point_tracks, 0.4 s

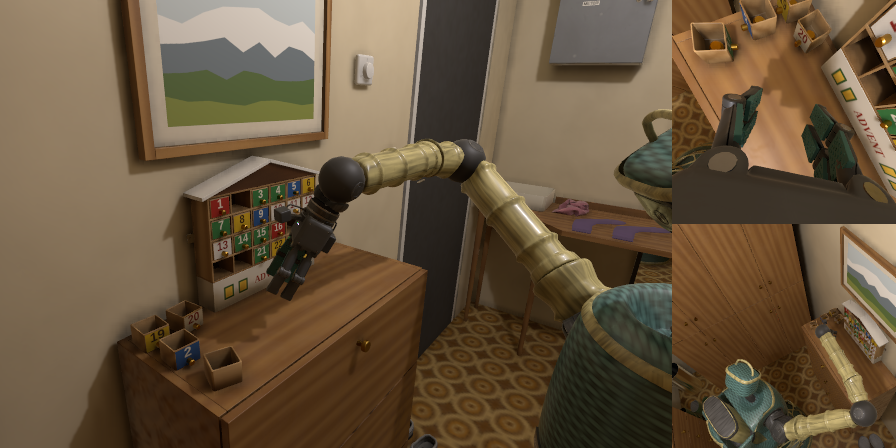R -108 110 804, -51 83 20, -16 -33 93, 64. Camera 468, 3 -95 -32
0: (310.8, 228.3, 0.780)
1: (281.1, 288.9, 0.765)
2: (279.5, 269.5, 0.843)

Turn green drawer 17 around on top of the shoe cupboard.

0: (288.4, 248.4, 0.715)
1: (263.5, 319.2, 0.687)
2: (250.9, 296.7, 0.759)
